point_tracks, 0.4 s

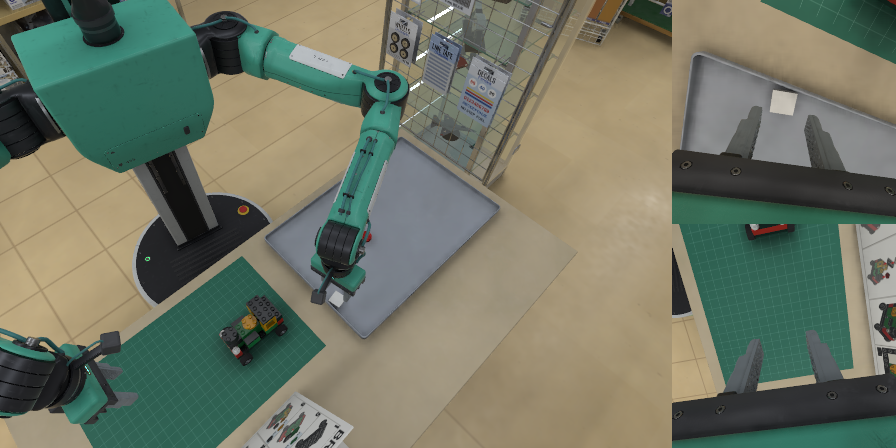R -361 272 713, 18 39 90, 68 61 -41, 46. L 3 150 974, -1 55 84, -82 -49 31, 46. Base. Camera 963, 1 -55 -84
0: (65.8, 380.9, 0.605)
1: (110.8, 370.1, 0.727)
2: (129.3, 400.2, 0.700)
10: (337.1, 263.9, 0.873)
11: (324.6, 280.8, 0.984)
12: (348.0, 296.3, 0.963)
base: (0.000, 0.000, 0.000)

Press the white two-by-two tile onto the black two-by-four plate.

0: (66.0, 380.8, 0.605)
1: (110.9, 370.1, 0.727)
2: (129.4, 400.2, 0.700)
10: (337.6, 269.5, 0.897)
11: (325.3, 285.4, 1.008)
12: (348.2, 300.6, 0.987)
